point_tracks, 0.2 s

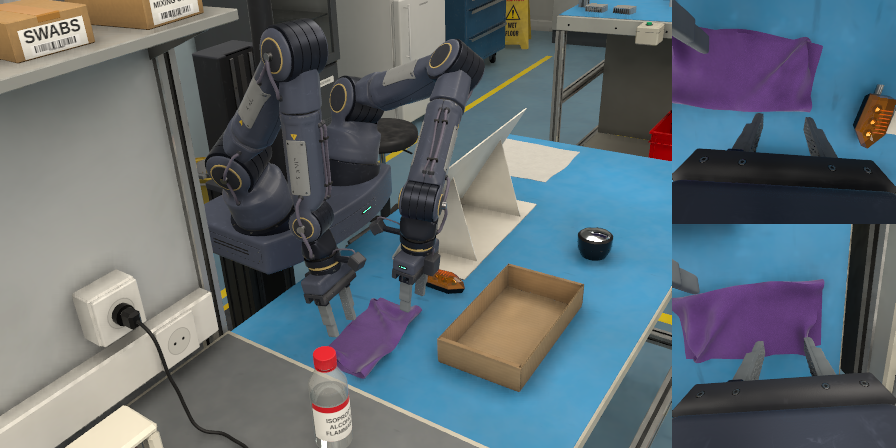R 11 193 1387, 25 90 35, -55 43 -71, 52. L 156 149 1432, -1 85 52, 54 -43 72, 54. Base. Camera 880, -8 -88 -47
0: (324.7, 267.5, 1.345)
1: (350.3, 311.7, 1.413)
2: (330.3, 331.1, 1.361)
10: (415.9, 246.9, 1.370)
11: (420.1, 287.2, 1.459)
12: (403.2, 305.8, 1.406)
base: (0.000, 0.000, 0.000)

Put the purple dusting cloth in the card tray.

0: (332.1, 264.9, 1.357)
1: (357.3, 308.4, 1.426)
2: (337.1, 328.4, 1.373)
10: (424.7, 255.9, 1.344)
11: (426.4, 295.4, 1.435)
12: (409.5, 314.9, 1.382)
